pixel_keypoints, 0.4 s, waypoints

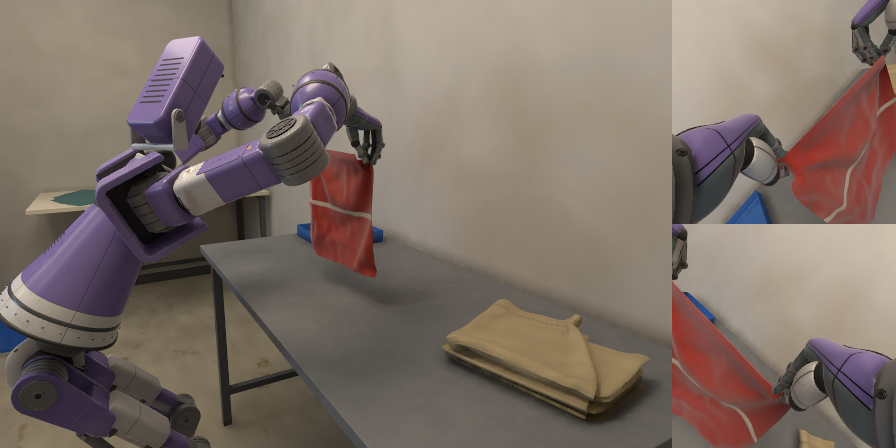R 73 -159 1109, 14 94 33, 76 -31 57, 0, tips 8 43 123, 21 46 124, 10 55 127, -12 47 122. L -57 -212 1353, 19 95 24, -98 20 -6, 0, tips 11 -46 122, 22 -50 125, 2 -50 127, -12 -47 121. Base. Camera 1273, -1 -98 -22

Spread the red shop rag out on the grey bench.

R524330501526405499533401503t512538478i498481489m495484492r500500500 L473334501t509465478i496526486m503515491 B500500500
